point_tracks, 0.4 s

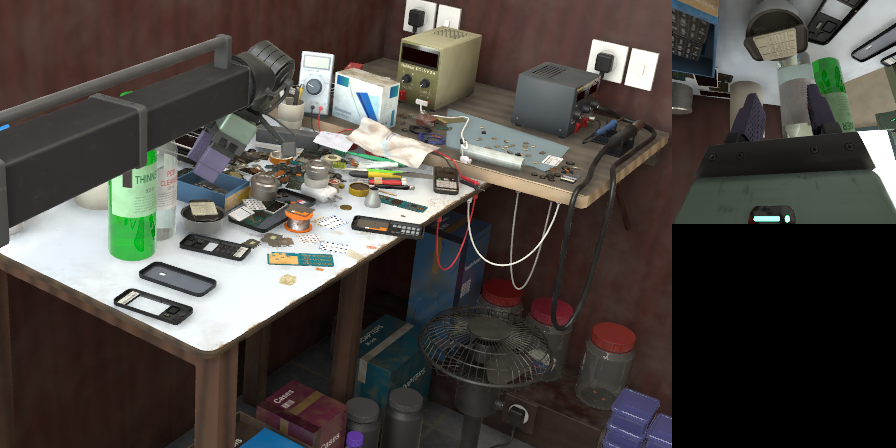R -209 -96 1570, -57 79 23, 25 43 -87, 53. Base. Camera 709, 9 -90 -42
0: (244.6, 100.6, 1.543)
1: (200.0, 154.0, 1.602)
2: (206.2, 171.4, 1.538)
base: (0.000, 0.000, 0.000)

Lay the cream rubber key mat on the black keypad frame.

0: (244.4, 126.8, 1.562)
1: (199.4, 178.1, 1.620)
2: (205.5, 196.3, 1.556)
